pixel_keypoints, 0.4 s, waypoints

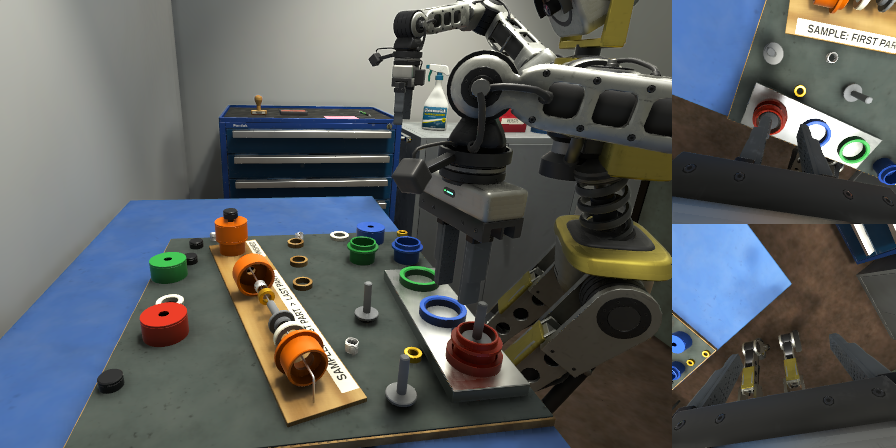R 166 -267 1073, -3 93 35, 31 -33 89, 110. L 133 65 478, -3 93 36, -36 -34 87, 35. Base. Camera 1170, 3 -93 -35

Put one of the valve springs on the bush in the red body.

R569262499 L593504565573627557592666558 B500500500
